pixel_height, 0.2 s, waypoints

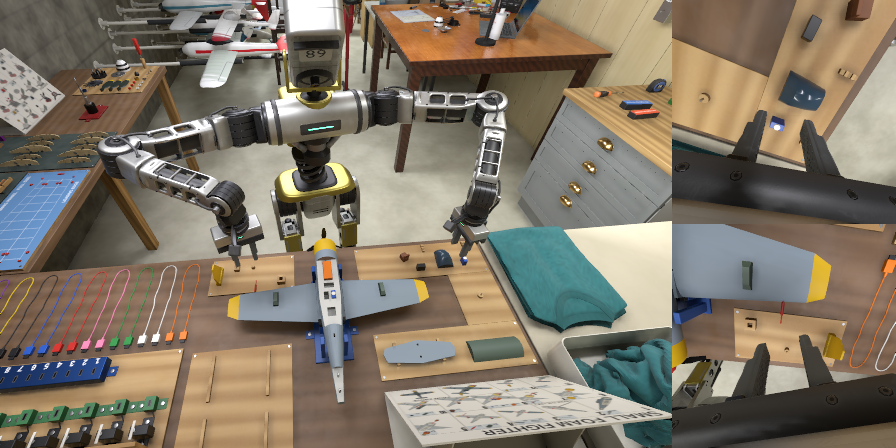R -235 675 519, 0 100 0, -90 0 -44, 36. L 373 758 626, -1 100 0, -26 0 96, 40. Base. Camera 851, 0 72 69, 100 0 0

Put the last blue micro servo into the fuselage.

R245257177 L468246082500515499500 B500500500
